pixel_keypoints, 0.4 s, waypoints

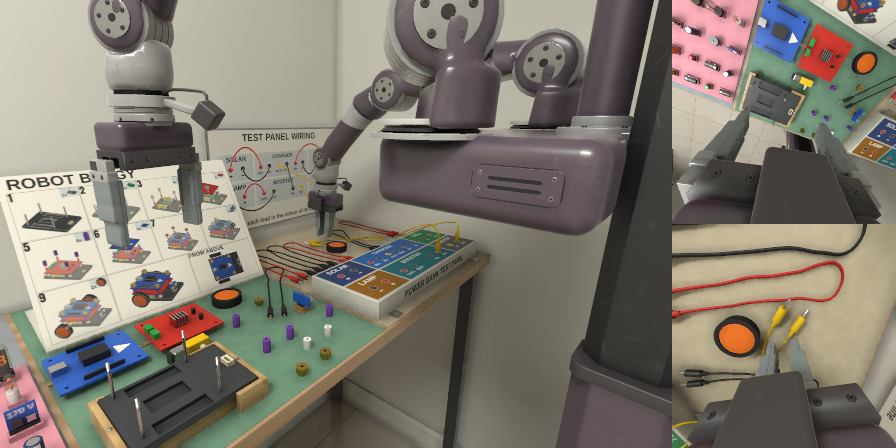R -35 25 1091, -4 95 32, -83 -22 52, 19. L -222 0 454, -1 96 28, 47 -24 85, 94. Base. Camera 358, 1 -96 -27

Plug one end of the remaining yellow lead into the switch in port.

R490452498492510512479508487 L310351500 B500500500
